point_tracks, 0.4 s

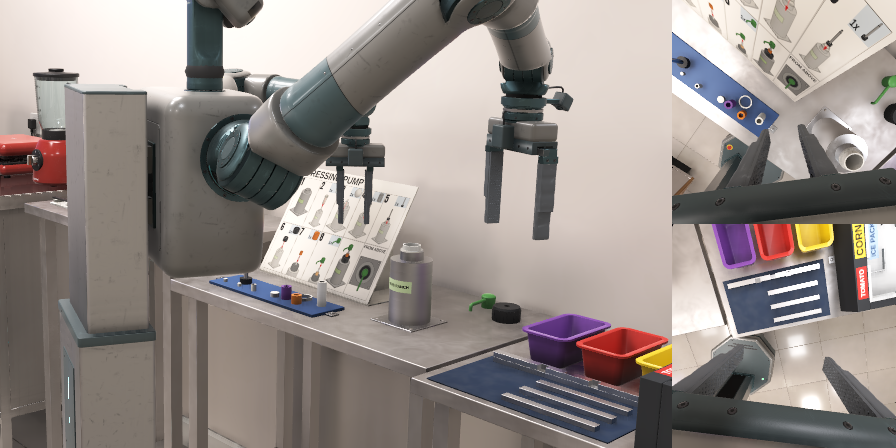R 287 -1 1534, -3 98 19, 39 19 -90, 128. L 39 -13 2137, -2 98 19, 100 2 1, 45. Base. Camera 602, 3 -98 -19
0: (519.5, 147.9, 1.511)
1: (489.7, 214.3, 1.601)
2: (541.7, 231.6, 1.468)
10: (353.9, 163.5, 2.115)
11: (367.3, 217.2, 2.137)
12: (338.0, 216.8, 2.137)
base: (0.000, 0.000, 0.000)

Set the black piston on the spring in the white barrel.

0: (519.3, 147.8, 1.512)
1: (489.6, 214.3, 1.601)
2: (541.6, 231.4, 1.468)
10: (308.5, 160.3, 2.183)
11: (321.6, 212.5, 2.207)
12: (293.1, 211.8, 2.206)
